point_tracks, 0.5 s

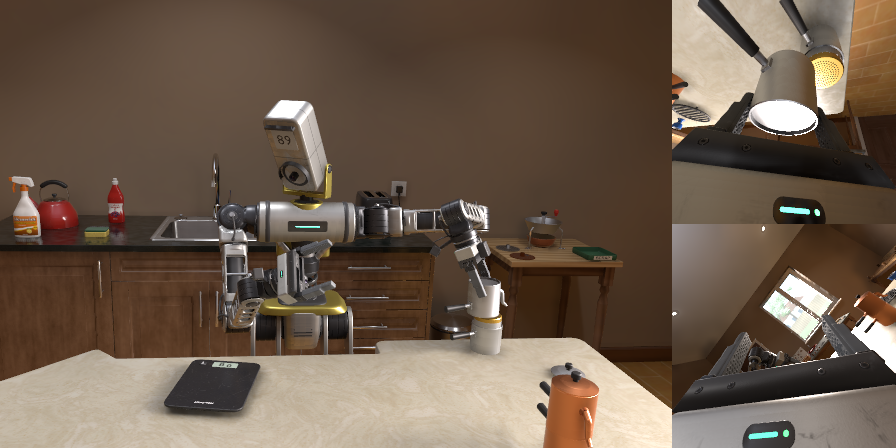R -20 91 1298, 88 -33 -35, 7 81 -59, 100. L 383 164 1485, 37 93 0, 44 -18 88, 80. Base. Camera 661, 4 -98 -22
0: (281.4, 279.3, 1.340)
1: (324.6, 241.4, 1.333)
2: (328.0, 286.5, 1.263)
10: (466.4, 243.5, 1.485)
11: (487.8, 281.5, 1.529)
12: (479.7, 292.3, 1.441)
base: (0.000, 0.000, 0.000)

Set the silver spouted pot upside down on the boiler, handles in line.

0: (281.4, 279.1, 1.341)
1: (324.7, 241.3, 1.334)
2: (328.0, 286.3, 1.263)
10: (463.9, 244.0, 1.549)
11: (488.7, 279.2, 1.583)
12: (482.0, 288.4, 1.503)
